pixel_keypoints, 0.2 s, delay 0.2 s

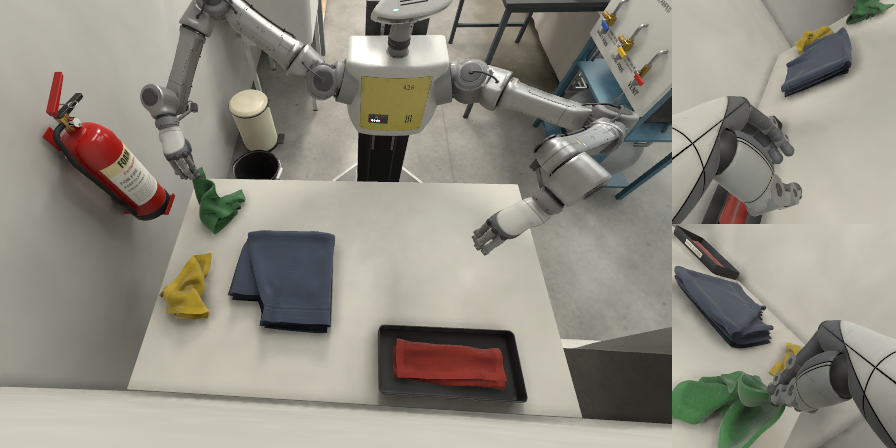R -449 -158 994, 14 72 68, 29 63 -72, 0, tips 18 46 135, 26 52 135, 9 55 137, -11 51 132. L 383 37 793, -5 52 85, 91 -33 26, 32, tips 15 -27 134, 25 -75 135, 7 -75 135, -12 -75 131. Base. Camera 919, -4 -49 -87

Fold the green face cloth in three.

R332347428352402435351406434t504532485i494483492m497488494r500500500 L675481500656516499642525501t500500500i500499500m500499500 B500500500
